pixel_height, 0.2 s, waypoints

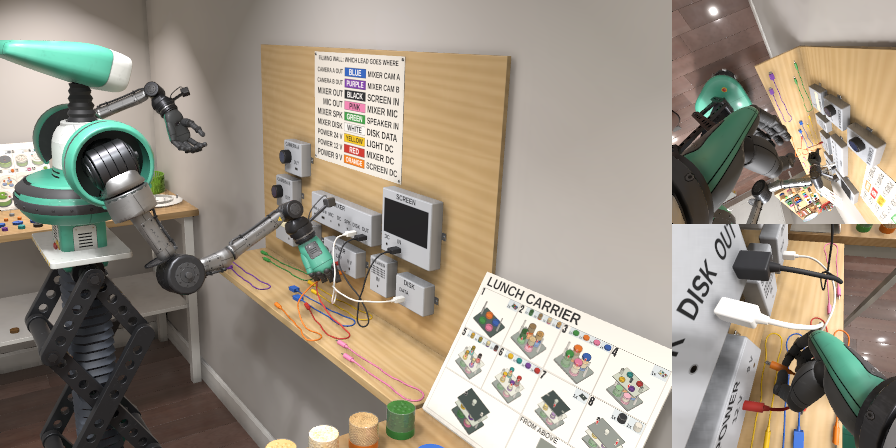R 2 638 1707, 34 79 51, 38 38 -84, 0, tips 19 35 106, 19 56 108, 7 45 62, -11 44 55, -22 42 50. L -414 329 2092, 78 21 -59, 5 -96 -27, 20, tips 15 -29 124, 21 -64 125, 4 -65 125, -12 -65 122, -28 -67 109. Base. Camera 737, 0 28 96, 100 -1 0

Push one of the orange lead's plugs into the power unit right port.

R335276098500500500501t501510495i502490494m500500500r500500500l500500499 L201138408500500500501t500500500i500500500m500500500r500500500l500500500 B500500500
